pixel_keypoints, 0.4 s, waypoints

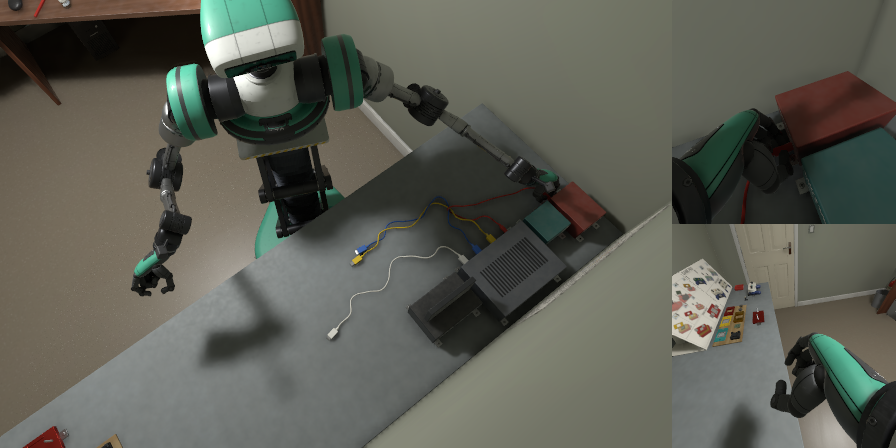R -479 191 1275, 15 88 46, -99 17 0, 14, tips 18 27 106, 17 68 108, 6 43 74, -10 40 66, -21 39 60. L 694 -85 1561, 30 67 68, -81 56 -19, 0, tips 17 -36 106, 18 -57 109, 6 -45 62, -10 -43 56, -22 -41 51. Base. Camera 1465, -6 -38 -92

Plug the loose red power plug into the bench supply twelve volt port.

R308549500331603500315607500t500500500i500500500m499500500r500501499l500500499 L711423495709466495713461495t504478485i506524482m500500500r499500500l500500500 B500500501
